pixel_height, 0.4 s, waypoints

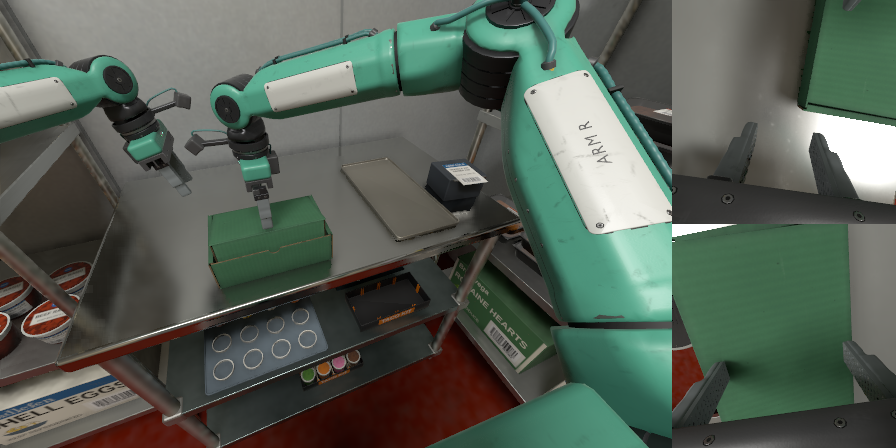R -155 340 460, -1 100 0, -36 0 93, 107. L -327 311 503, 24 97 9, 35 0 -94, 49. Base. Head -18 40. Camera 466, 0 65 76, 100 0 0

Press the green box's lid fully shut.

R264219091500500500500 L178207155490500524479 B500500500
